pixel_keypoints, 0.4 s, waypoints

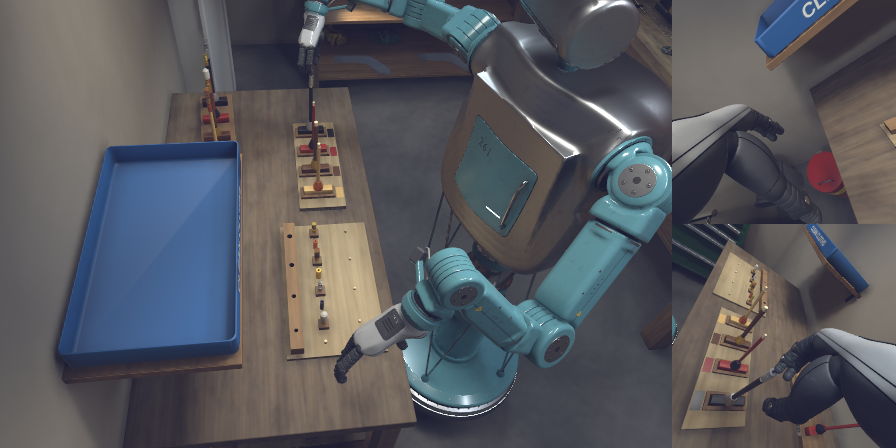R -69 -448 1479, -3 63 77, -40 70 -59, 35, tips 15 22 124, 24 72 125, 6 72 125. L 60 223 871, -4 63 77, 90 -31 30, 96, tips 15 12 123, 21 -106 124, 4 -106 125. Base. Camera 1104, 4 -63 -77

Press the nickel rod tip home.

R475209507480258508470276504t500500500i500499500m500500500 L542645500 B500500500
